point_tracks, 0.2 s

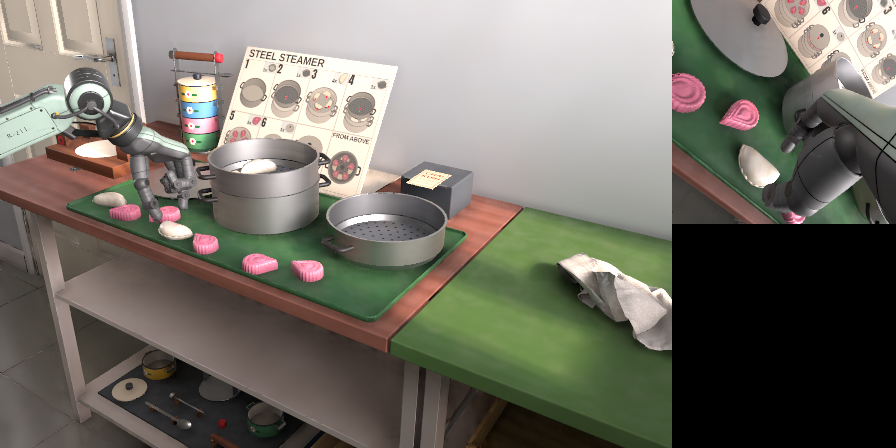R -317 -34 1217, 18 95 25, 53 -31 79, 29, tips 19 23 149, 20 89 150, 7 53 90, -14 49 79. Camera 558, 1 -90 -43
0: (152.8, 143.5, 1.187)
1: (159.1, 209.0, 1.198)
2: (177.9, 201.7, 1.237)
3: (0.019, 0.023, 0.149)
4: (0.020, 0.089, 0.150)
5: (0.007, 0.053, 0.090)
6: (-0.014, 0.049, 0.079)

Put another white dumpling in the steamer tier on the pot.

0: (152.7, 144.6, 1.188)
1: (159.2, 210.1, 1.199)
2: (177.9, 202.7, 1.237)
3: (0.020, 0.023, 0.149)
6: (-0.014, 0.048, 0.079)
